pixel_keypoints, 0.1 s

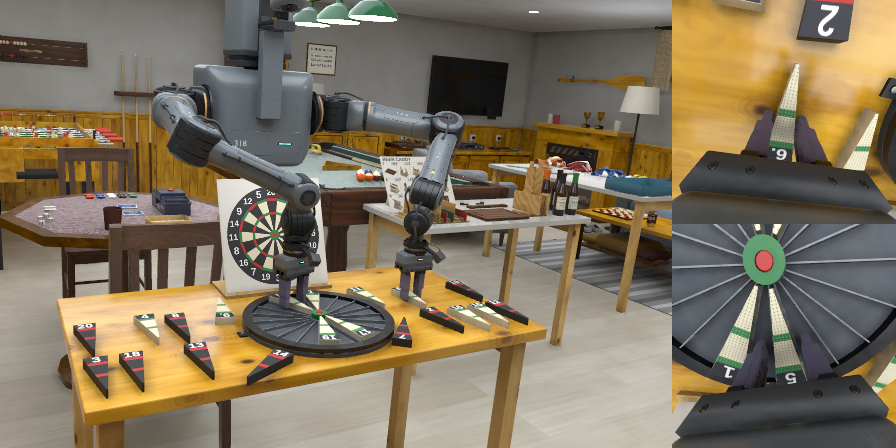R -110 194 1556, -7 97 23, -69 12 -71, 47. L 209 195 1704, -7 97 23, -88 5 -47, 33. Base. Camera 586, 7 -97 -23

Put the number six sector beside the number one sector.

R459545500466608500446616500 L577541500566604501580601499 B500500500
